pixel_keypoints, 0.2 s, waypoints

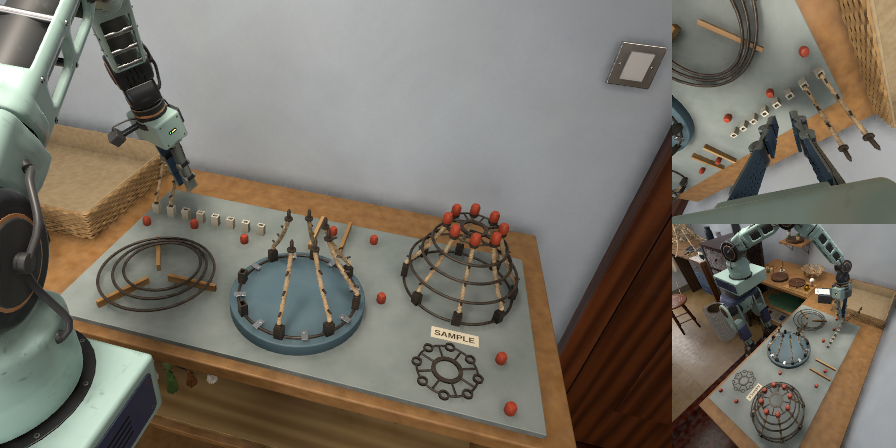R -340 -102 1062, 11 64 76, -80 -39 45, 23. Base. Camera 686, 8 -82 -57

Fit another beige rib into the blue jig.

R320366514346430520330423512 B500500500
